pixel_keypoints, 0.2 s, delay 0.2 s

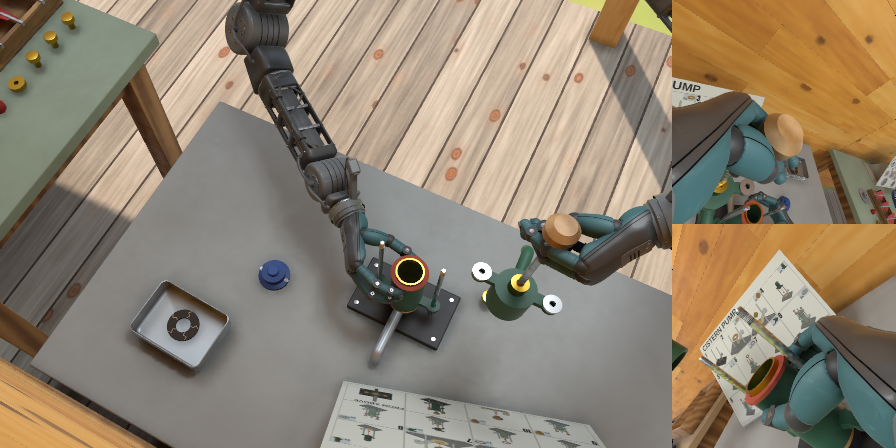R 114 85 1116, 88 46 -10, -46 79 -41, 50, tips 16 15 125, 21 81 125, 4 81 125, -13 79 122. L 235 5 814, -80 -29 52, 45 -87 20, 0, tips 15 -55 118, 22 -46 123, 5 -35 117, -10 -44 56. Base. Camera 1174, -3 -44 -90

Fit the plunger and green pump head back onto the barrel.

R504526502574555500559596506t502549480i499470493m500483496r500493499 L752522513659467513652488513t514472480i494523485m500506496r500500500 B500500500
